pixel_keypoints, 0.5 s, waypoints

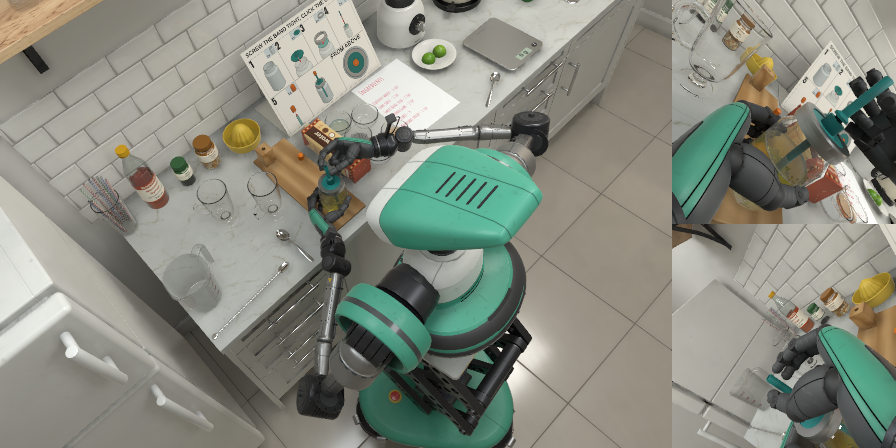R -22 -149 1402, -62 72 -31, -77 -51 38, 19, tips 15 28 125, 24 62 125, 8 62 126, -10 42 57, -22 41 52. L -6 -82 1501, 45 -75 48, 89 32 -32, 72, tips 16 -4 124, 21 -91 126, 4 -92 125, -13 -93 122, -27 -90 109. Base. Camera 2229, -12 -50 -85

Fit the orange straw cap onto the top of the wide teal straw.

R518369500500424496481406504t500489500i500515500m499515500r500498508l500499505 L477504500509462501485450499t500460493i499518500m500510499r501506500l500504501 B500500500
